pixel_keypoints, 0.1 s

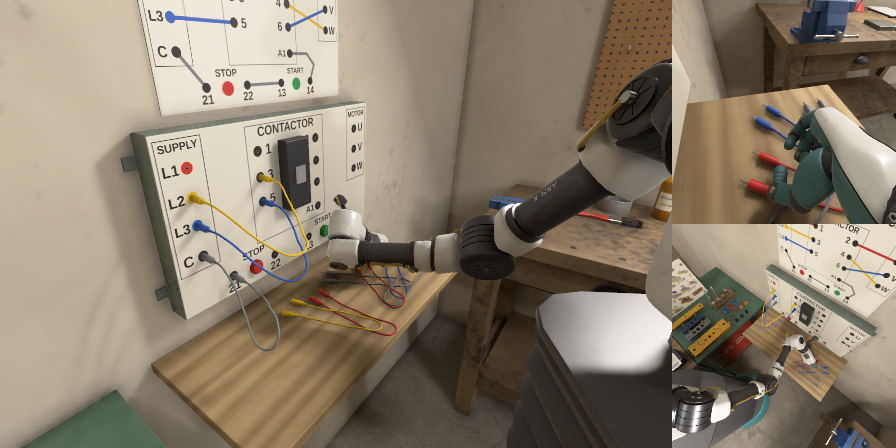R 93 97 1029, -13 60 79, 96 -13 25, 11, tips 18 28 106, 18 66 108, 6 43 74, -10 41 66, -22 39 60. Base. Camera 549, -2 -91 -41

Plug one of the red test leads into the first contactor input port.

R541515504528552505536550502t500500500i500500500m500500500r500500499l500500500 B500500500
